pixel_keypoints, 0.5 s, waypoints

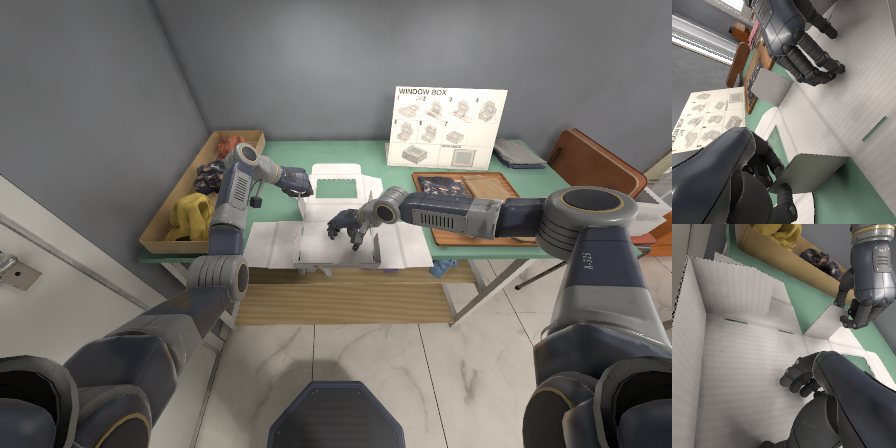R 25 53 711, 0 66 75, -82 -44 38, 65, tips 15 7 124, 21 86 125, 4 87 125, -13 88 122, -27 88 110. L -116 -95 776, 5 27 96, -100 3 4, 0, tips 18 -37 106, 19 -51 108, 6 -43 74, -10 -40 65, -22 -39 59. Base. Head 0 49. Camera 585, 0 -66 -75

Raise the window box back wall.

R508487508517535509498518504t500501500i500500500m500501500r500500500l500502500 L463436444461466444471466449t502485491i503515490m500500494r500500495l501499495 B500500500
